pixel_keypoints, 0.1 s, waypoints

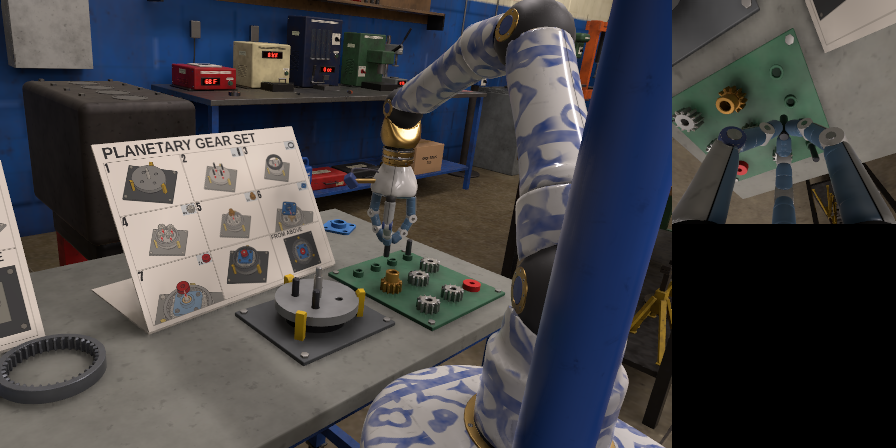R 103 25 1064, -8 94 33, 22 -31 92, 7, tips 0 -11 146, 9 5 146, -11 6 146. Base. Camera 444, 7 -94 -33

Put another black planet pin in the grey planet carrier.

R545432427538529431539523427t500508496i487492492m512492492 B500500500
